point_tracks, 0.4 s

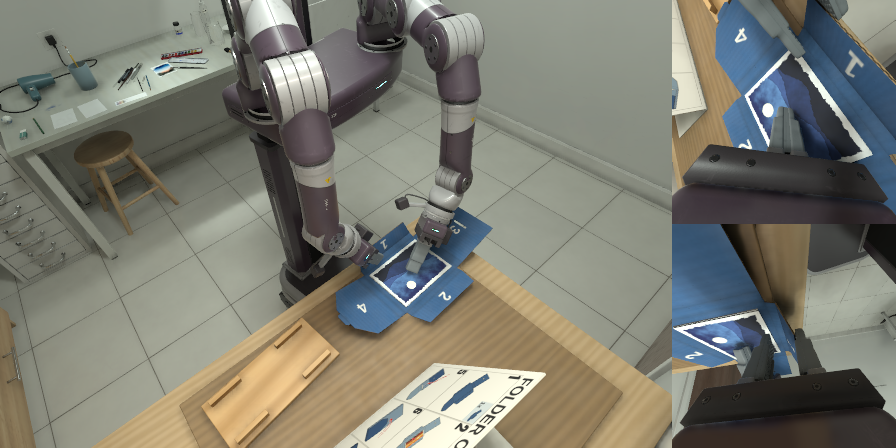R 83 69 910, 48 24 84, -65 -54 53, 32. L 182 99 903, -35 90 25, 9 -23 97, 0. Base. Camera 1558, -7 -67 -74
0: (347.3, 242.1, 0.808)
1: (377.9, 258.8, 0.896)
2: (362.5, 246.0, 0.923)
10: (433.4, 219.1, 0.873)
11: (411.8, 263.8, 0.913)
12: (412.7, 266.7, 0.893)
base: (0.000, 0.000, 0.000)

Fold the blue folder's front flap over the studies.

0: (353.5, 247.0, 0.796)
1: (385.1, 264.6, 0.880)
2: (369.8, 251.3, 0.909)
10: (433.2, 220.1, 0.875)
11: (411.7, 264.6, 0.915)
12: (412.6, 267.6, 0.896)
